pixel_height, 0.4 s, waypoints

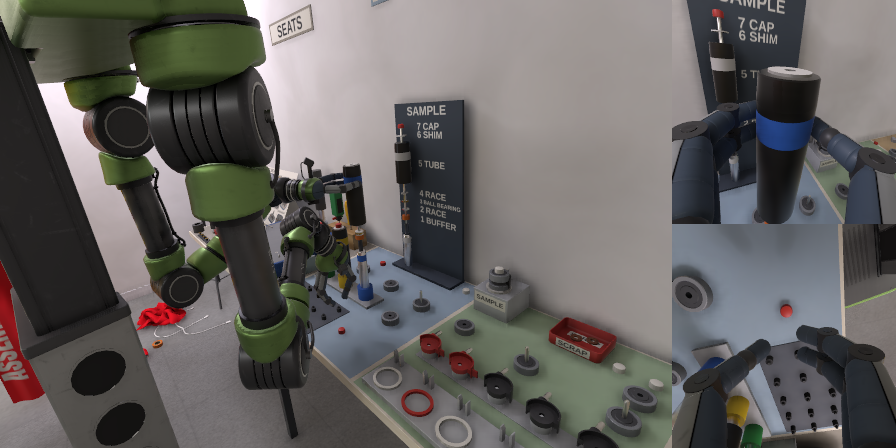R -58 515 844, 0 100 0, -89 0 -46, 25, tips 0 -22 146, 12 20 147, -12 20 146. L 17 241 982, 97 0 24, 24 0 -97, 41, tips 0 29 144, 12 -29 145, -12 -29 146. Base. Camera 624, -4 34 94, 99 12 0

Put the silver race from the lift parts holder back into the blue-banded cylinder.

R338311068500500500500t500499500i500500500m500500500 L352181383500500500486t500461481i500531489m500532489 B500500500
